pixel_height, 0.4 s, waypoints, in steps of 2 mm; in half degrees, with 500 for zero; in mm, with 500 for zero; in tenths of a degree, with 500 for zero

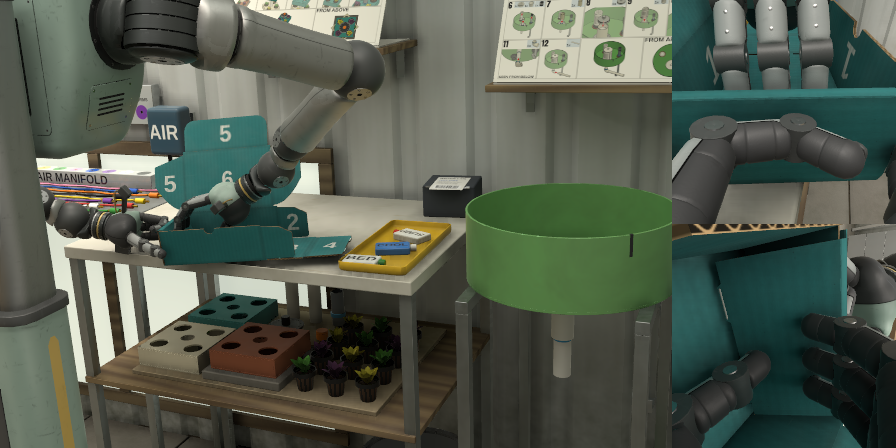R -333 500 1743, -82 56 12, -54 -83 15, 20, tips 0 -18 143, 23 20 146, 0 19 145, -23 19 145. L -368 514 1746, 96 17 -20, -22 7 -97, 126, tips 0 80 143, 23 22 99, 0 -81 143, -23 -76 147. Base. Camera 1371, -2 28 96, 100 6 0

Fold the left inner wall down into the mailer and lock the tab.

R187231435501500507508t500495502i500503502m500504502r500503502 L175238428500500500500t500493503i500500500m500500500r500508503 B500500500
